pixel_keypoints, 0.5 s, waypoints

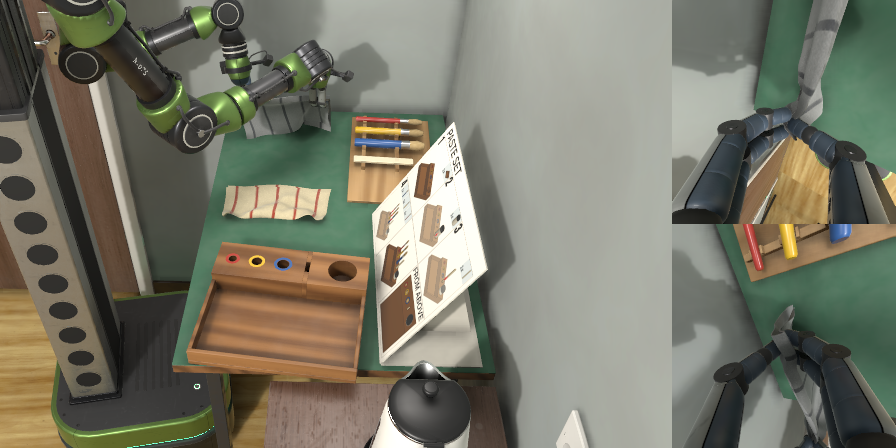R -38 -321 1687, 2 44 90, -20 88 -43, 0, tips 0 -8 147, 12 6 148, -12 7 148. L -232 -333 1687, 2 40 92, 15 90 -40, 0, tips 0 12 143, 12 -1 143, -12 0 145. Base. Camera 1017, 3 -74 -67

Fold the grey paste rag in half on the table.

R482334487484366489482377490t500527484i500479489m500477488 L401329487407370490407359489t500483492i500509495m500515492
